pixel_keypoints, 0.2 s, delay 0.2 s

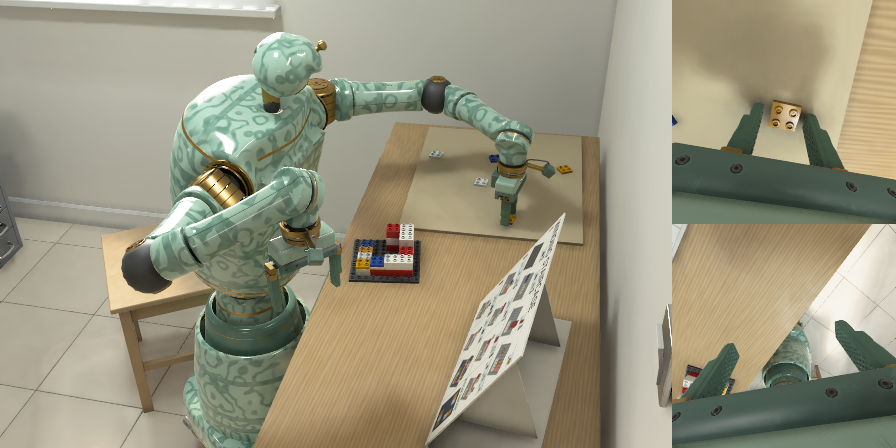R -52 120 1465, 5 83 56, -85 33 -41, 110. L 423 -22 2011, 5 83 56, -44 52 -73, 46. Base. Camera 1144, -5 -83 -56

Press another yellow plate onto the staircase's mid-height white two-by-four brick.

R465516500 L673422500668491504673479495 B500500500
